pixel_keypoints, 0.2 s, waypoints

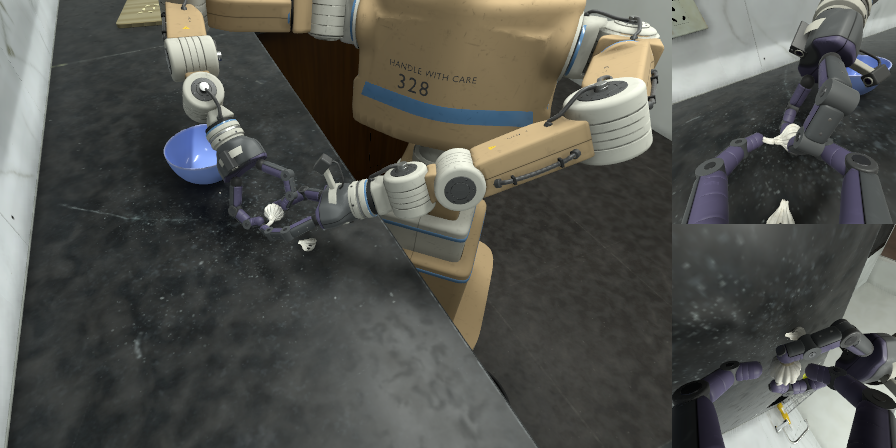R -104 -10 711, 51 86 5, 80 -45 -40, 43, tips 0 -30 130, 0 30 131. L -105 -12 705, -91 16 38, 19 -65 74, 45, tips 0 31 146, 0 -31 146. Camera 1401, -2 -68 -73

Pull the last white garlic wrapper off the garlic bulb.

R383413472426502505449467495t500500500i500500500 L502470499442474492433502507t500496499i500508498
